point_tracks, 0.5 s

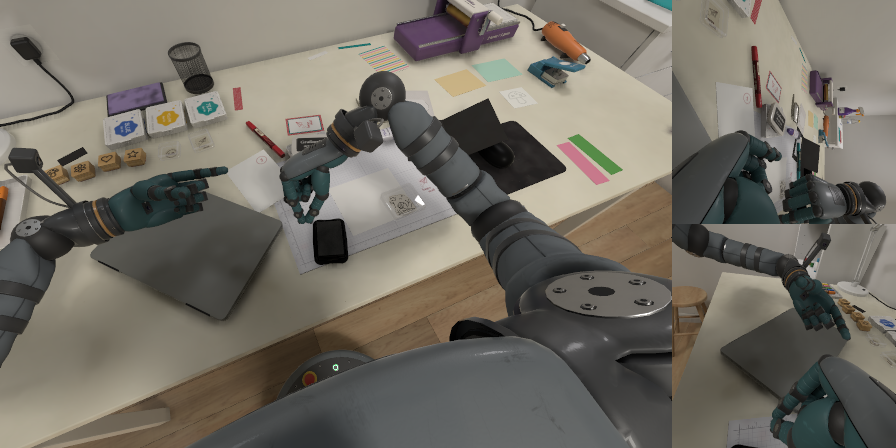R -54 -13 479, -6 83 56, -100 -9 2, 0, tips 15 40 124, 17 51 126, 7 44 68, -10 41 61, -21 40 55. L -206 -68 436, 97 -15 -19, -11 44 -89, 70, tips 15 12 123, 16 -102 125, 6 -44 74, -10 -40 66, -22 -39 59. Camera 498, 0 -50 -87
0: (303.6, 147.0, 0.412)
1: (309.5, 215.8, 0.479)
2: (297.9, 214.8, 0.479)
3: (0.015, 0.040, 0.124)
4: (0.017, 0.051, 0.126)
5: (0.007, 0.044, 0.068)
6: (-0.010, 0.041, 0.061)
7: (-0.021, 0.040, 0.055)
10: (139.2, 192.5, 0.459)
11: (186.7, 189.0, 0.396)
12: (217.4, 171.8, 0.476)
13: (0.015, 0.012, 0.123)
14: (0.016, -0.102, 0.125)
15: (0.006, -0.044, 0.074)
16: (-0.010, -0.040, 0.066)
17: (-0.022, -0.039, 0.059)

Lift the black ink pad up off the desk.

0: (306.0, 148.2, 0.415)
1: (325.6, 217.0, 0.482)
2: (287.0, 214.3, 0.483)
3: (0.015, 0.000, 0.125)
4: (0.015, 0.090, 0.127)
5: (0.007, 0.044, 0.074)
6: (-0.010, 0.040, 0.066)
7: (-0.021, 0.040, 0.057)
10: (139.3, 192.4, 0.459)
11: (186.8, 188.9, 0.396)
12: (217.4, 171.7, 0.476)
14: (0.016, -0.106, 0.123)
17: (-0.021, -0.039, 0.059)
